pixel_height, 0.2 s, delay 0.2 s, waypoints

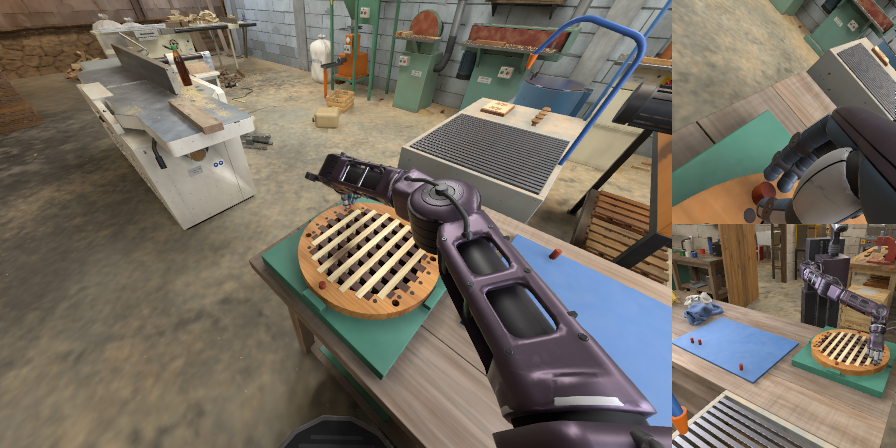R 41 452 553, 2 100 7, 51 -7 86, 12, tips 12 24 105, 20 49 106, 6 49 106, -8 34 52, -18 34 46. Base. Camera 536, 0 70 71, 100 0 0

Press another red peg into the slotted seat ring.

R370200104500499500515t500495500i500510499m500511500r500500502l500500500 B500500500
